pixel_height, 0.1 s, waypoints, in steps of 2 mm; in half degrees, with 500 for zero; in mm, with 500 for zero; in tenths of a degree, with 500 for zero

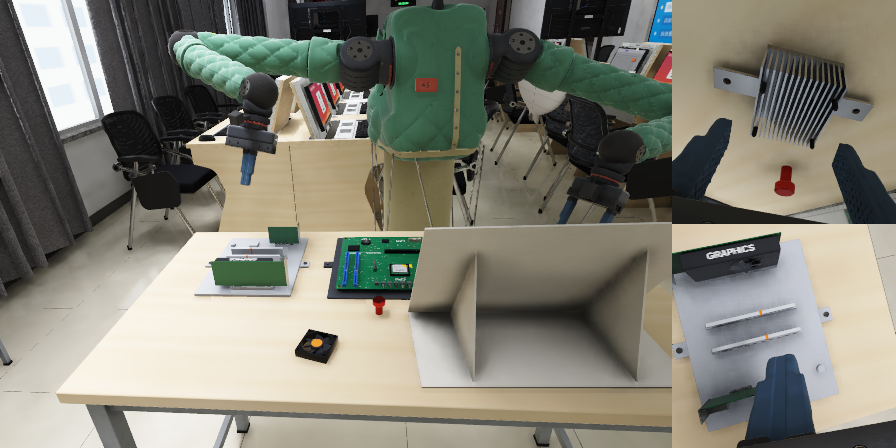R -232 315 932, -22 92 -33, -97 -19 12, 0. L 556 464 878, -41 89 -22, 47 0 -88, 76. Base. Camera 1325, -2 43 90, 100 5 0

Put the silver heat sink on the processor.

R245179505500500500501 L575236423500499500500 B500500500
